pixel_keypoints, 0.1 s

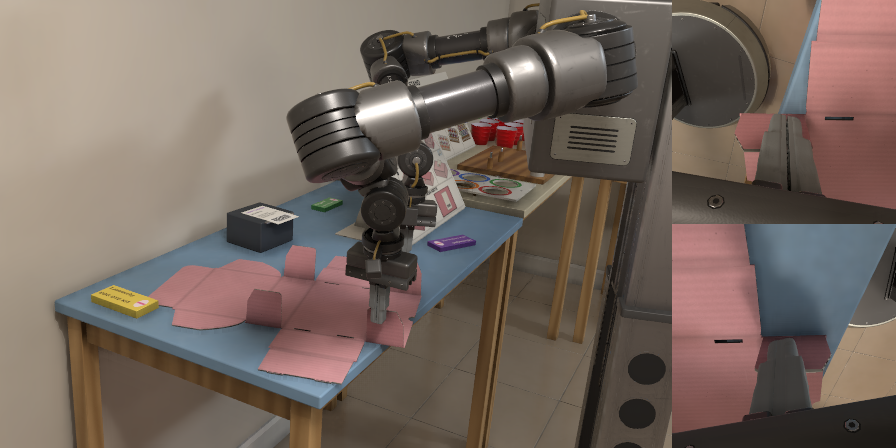R 140 69 1528, -7 97 23, 100 8 -1, 0. L 73 157 1273, -3 91 41, -90 -20 39, 0. Base. Camera 629, 5 -94 -33

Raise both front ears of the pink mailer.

R571469497559554493571555493 L546543507536630511549635510 B500500500
